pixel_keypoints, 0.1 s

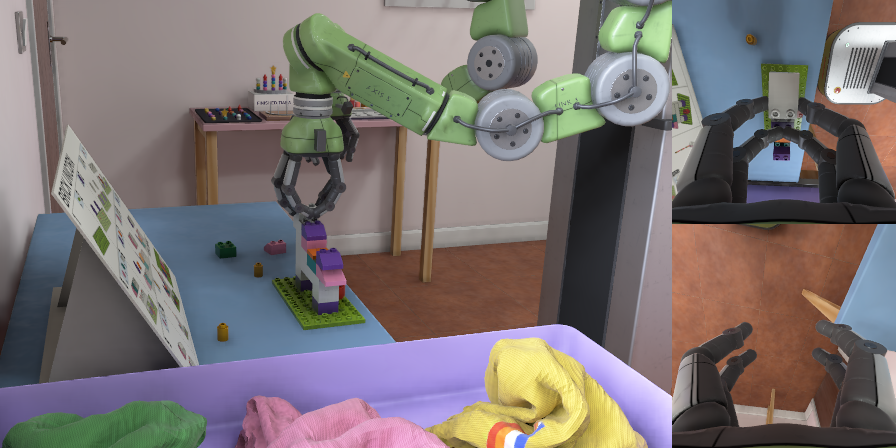R -16 -156 1729, -2 96 29, -86 12 -49, 70, tips 18 -43 147, 18 44 147, -18 43 147, -18 -43 146. L -41 -23 1180, -4 95 30, 95 -6 32, 26, tips 18 20 146, 18 -22 147, -18 -6 142, -18 6 141. Base. Camera 460, 3 -96 -29

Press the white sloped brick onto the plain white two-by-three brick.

R488316476503394475471398477t500500500i500500500r500500500 L475367501489477501458480499t500500500i500500500m500500499r500500500 B500500500
